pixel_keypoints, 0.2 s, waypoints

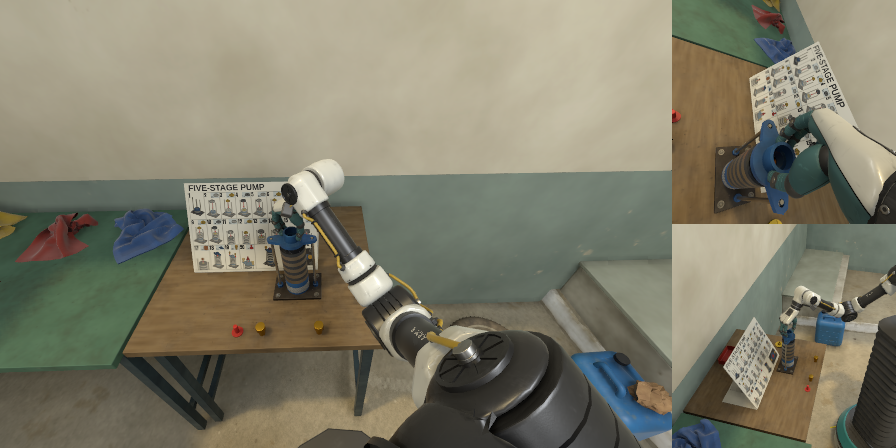R -122 24 757, 0 76 65, -84 -35 41, 36, tips 15 20 124, 24 71 126, 6 72 125, -10 40 61, -21 39 55. Base. Head -42 41. Camera 756, 0 -76 -65

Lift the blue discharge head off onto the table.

R450452458461513466449505459t502523494i499488497m500490497r500500498l500500499 B500500500
